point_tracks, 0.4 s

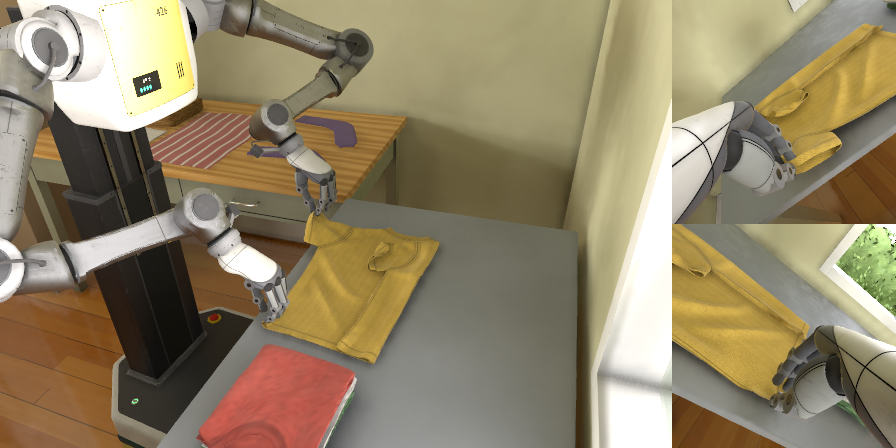R -131 163 1007, 6 85 52, 90 18 -39, 10, tips 16 37 135, 25 63 136, 6 63 135, -11 64 131. L -49 -38 1234, 3 84 54, -90 -21 38, 0, tips 18 -45 132, 25 -59 135, 6 -59 134, -11 -56 132. Base. Camera 700, -5 -85 -53
0: (259.9, 256.4, 0.944)
1: (261.6, 304.5, 1.013)
2: (274.4, 308.2, 1.001)
3: (0.016, 0.037, 0.135)
4: (0.025, 0.063, 0.136)
5: (0.006, 0.063, 0.135)
6: (-0.011, 0.064, 0.131)
10: (312.2, 161.9, 1.169)
11: (311.1, 206.4, 1.237)
12: (318.5, 208.1, 1.230)
13: (0.018, -0.045, 0.132)
14: (0.025, -0.059, 0.135)
15: (0.006, -0.059, 0.134)
16: (-0.011, -0.056, 0.132)
base: (0.000, 0.000, 0.000)

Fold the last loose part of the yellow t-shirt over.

0: (261.1, 264.8, 0.957)
1: (258.1, 310.3, 1.030)
2: (280.2, 316.9, 1.010)
3: (0.015, 0.027, 0.135)
4: (0.025, 0.075, 0.136)
5: (0.007, 0.075, 0.136)
6: (-0.011, 0.076, 0.131)
10: (312.3, 162.6, 1.169)
11: (311.2, 207.1, 1.237)
12: (318.6, 208.7, 1.229)
13: (0.018, -0.052, 0.129)
14: (0.024, -0.054, 0.132)
15: (0.006, -0.058, 0.134)
